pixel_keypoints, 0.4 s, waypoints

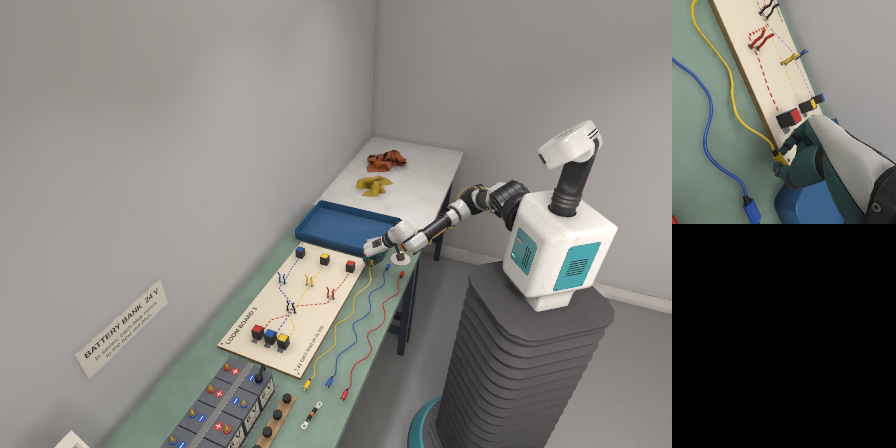R 146 158 1754, 0 61 80, -100 3 -2, 3, tips 15 34 124, 16 60 125, 7 45 64, -10 42 57, -22 42 52. Base. Camera 1200, -1 -81 -58

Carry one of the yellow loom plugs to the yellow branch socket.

R513521433515554429513552431t501507498i501494498m500499500r500501499l501499501 B500500500
